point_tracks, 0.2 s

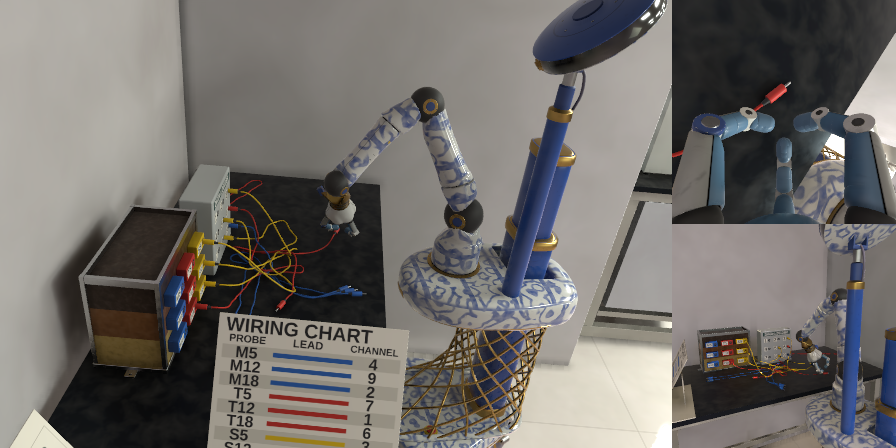R 22 10 1870, 8 49 87, 98 -22 3, 25, tips 0 -20 133, 18 10 133, -17 10 133. Base. Camera 990, 7 -86 -50
0: (339.4, 206.7, 1.766)
1: (335.2, 227.8, 1.869)
2: (349.0, 224.7, 1.871)
3: (0.000, -0.020, 0.133)
4: (0.018, 0.010, 0.133)
5: (-0.017, 0.010, 0.133)
base: (0.000, 0.000, 0.000)

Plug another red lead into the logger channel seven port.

0: (335.0, 208.1, 1.795)
1: (331.1, 228.7, 1.898)
2: (344.6, 225.7, 1.900)
3: (0.000, -0.021, 0.133)
4: (0.017, 0.011, 0.133)
base: (0.000, 0.000, 0.001)
